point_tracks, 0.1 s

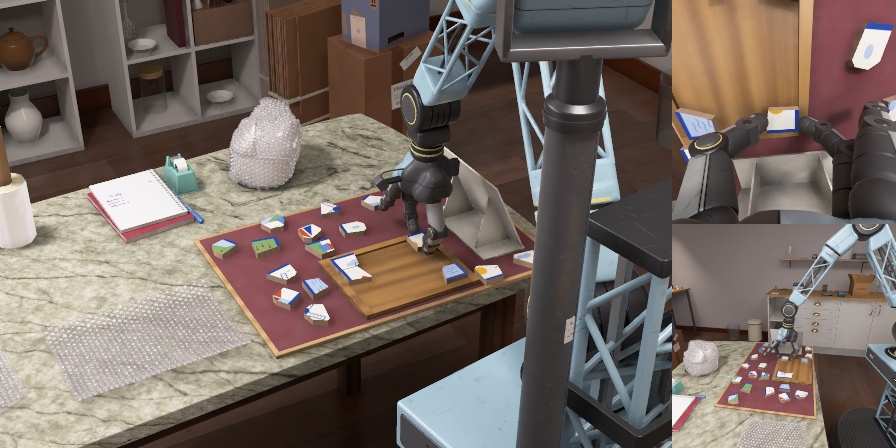R 160 18 1996, -1 81 59, -36 -55 75, 40, tips 0 -34 176, 30 109 169, 0 29 178, -30 105 171. Base. Camera 1878, -2 -85 -53
0: (424.1, 179.2, 1.925)
1: (427.1, 241.6, 1.973)
2: (413.7, 223.7, 2.018)
3: (0.000, -0.034, 0.176)
4: (0.030, 0.109, 0.169)
5: (0.000, 0.029, 0.178)
6: (-0.030, 0.105, 0.171)
base: (0.000, 0.000, 0.000)

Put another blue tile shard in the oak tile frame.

0: (424.0, 179.3, 1.926)
1: (425.3, 239.3, 1.979)
2: (415.3, 225.9, 2.013)
3: (0.000, -0.033, 0.175)
4: (0.030, 0.111, 0.168)
5: (0.000, 0.027, 0.177)
